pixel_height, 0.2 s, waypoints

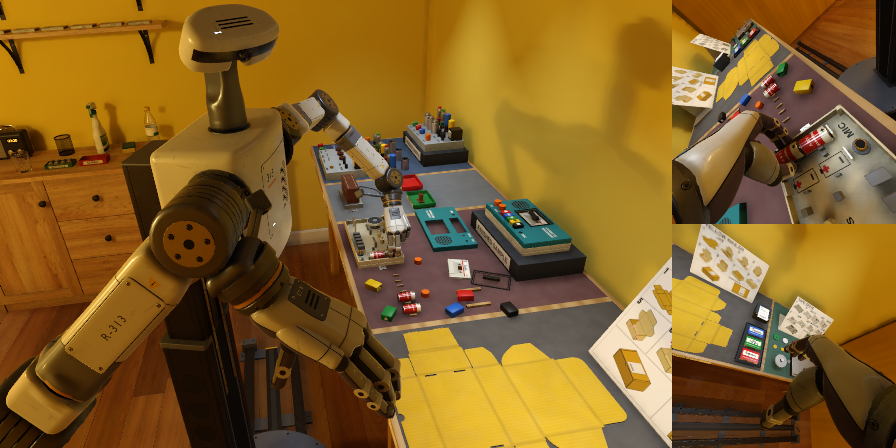R -23 400 378, 0 100 0, 99 0 -15, 96, tips 15 -12 123, 21 106 124, 4 106 125, -13 107 122, -28 104 102. L 139 846 1358, 1 100 0, -12 0 99, 27, tips 14 -27 125, 24 -69 125, 6 -68 126, -10 -42 58, -22 -40 53. Base. Camera 891, -2 48 88, 100 5 0

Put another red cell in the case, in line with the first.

R332383490 L391245056500498501482t502484496i498507499m500509497r500501506l501501505 B500500500
